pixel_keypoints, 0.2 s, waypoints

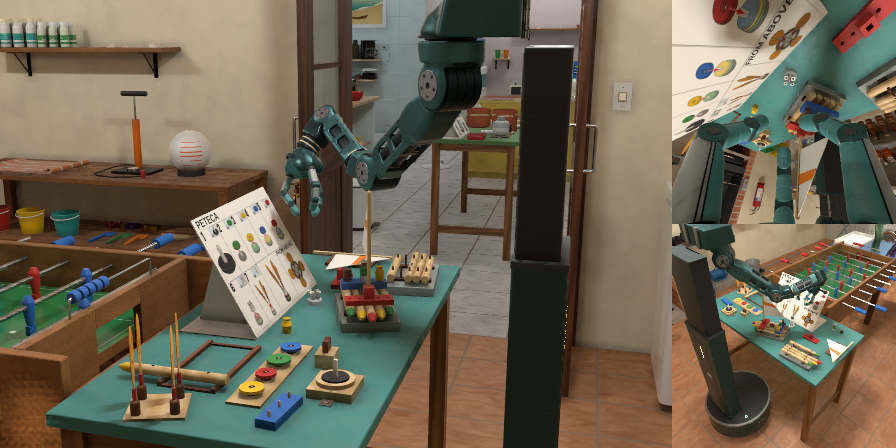R -72 -39 2027, 8 97 -24, 99 -10 -7, 43, tips 0 -30 153, 26 15 152, -26 15 152. Base. Camera 668, -1 -97 -23

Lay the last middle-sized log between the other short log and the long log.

R449405484440473480468470483t500500499i501501499m500500500 B500500500
